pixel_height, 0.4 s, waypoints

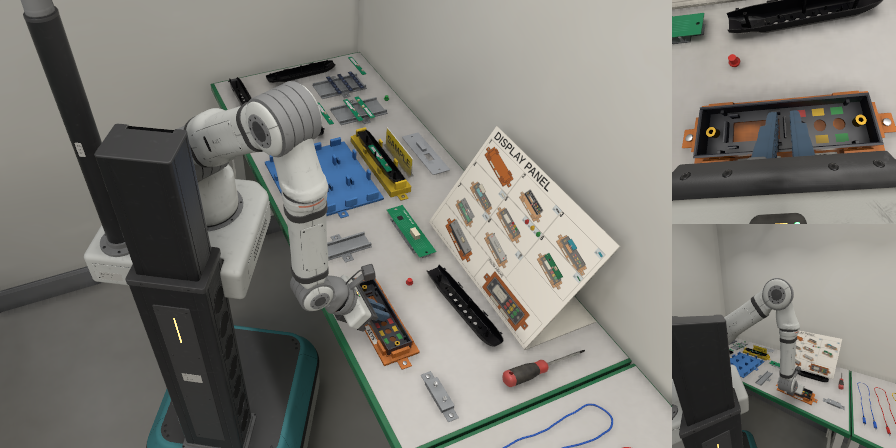R 99 1094 826, 65 71 28, 39 1 -92, 13. Base. Camera 1127, 0 70 71, 100 0 0

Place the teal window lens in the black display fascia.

R384296064500496498500 B500500500
